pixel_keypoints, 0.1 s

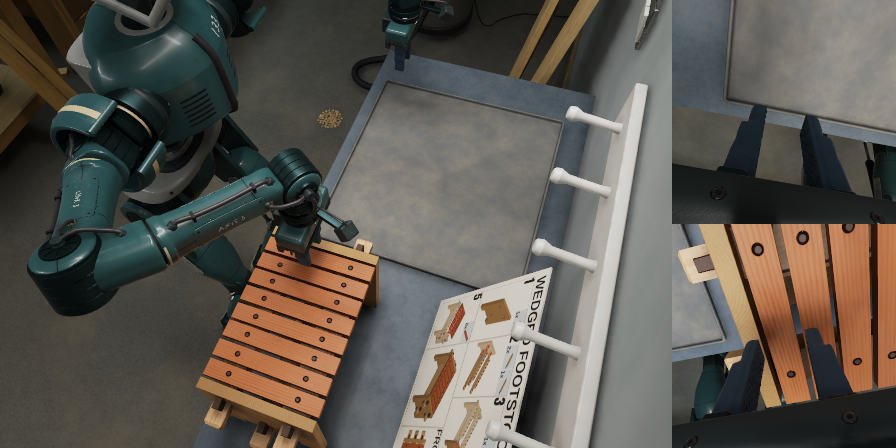R -45 42 926, 6 52 85, -35 81 -47, 36. L 151 -373 1223, 7 50 86, -39 81 -44, 30. Base. Camera 1863, -7 -51 -86

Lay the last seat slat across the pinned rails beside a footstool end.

R442478456460515462447557461 L567188500562265500569243500
